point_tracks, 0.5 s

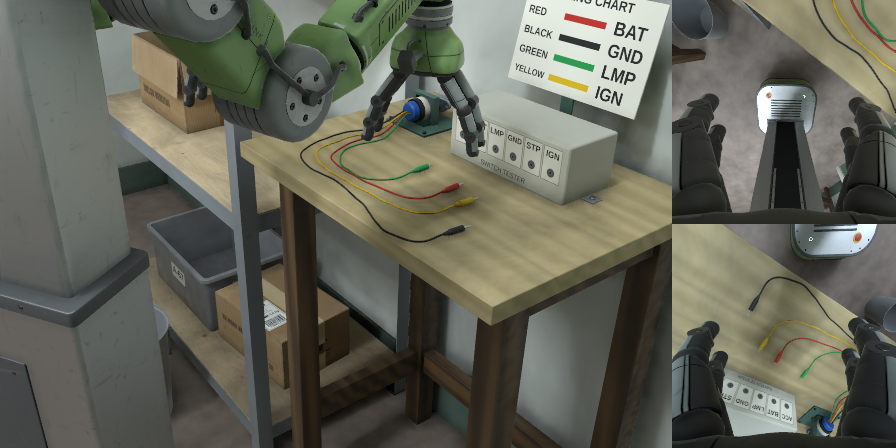R 119 -122 1030, 1 88 48, -92 -18 35, 126, tips 18 -74 147, 18 74 147, -18 74 147, -18 -74 147. L -152 -188 1156, 1 88 48, 92 18 -35, 126, tips 18 74 147, 18 -74 147, -18 -74 147, -18 74 147. Base. Camera 1376, -1 -88 -48
0: (426.4, 46.6, 0.972)
1: (474.5, 141.2, 1.004)
2: (371.9, 126.1, 1.055)
3: (0.018, -0.074, 0.147)
4: (0.018, 0.074, 0.147)
5: (-0.018, 0.074, 0.147)
6: (-0.018, -0.074, 0.147)
10: (230.1, 21.5, 1.098)
11: (278.5, 106.3, 1.130)
12: (195.2, 94.4, 1.181)
13: (0.018, 0.074, 0.147)
14: (0.018, -0.074, 0.147)
15: (-0.018, -0.074, 0.147)
16: (-0.018, 0.074, 0.147)
base: (0.000, 0.000, 0.000)

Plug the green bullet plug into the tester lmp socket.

0: (422.8, 41.7, 1.001)
1: (463.7, 133.6, 1.034)
2: (376.0, 119.6, 1.084)
3: (0.018, -0.062, 0.147)
4: (0.018, 0.061, 0.147)
5: (-0.018, 0.061, 0.147)
6: (-0.018, -0.061, 0.147)
10: (228.1, 21.3, 1.096)
11: (276.7, 106.1, 1.129)
12: (193.4, 94.3, 1.179)
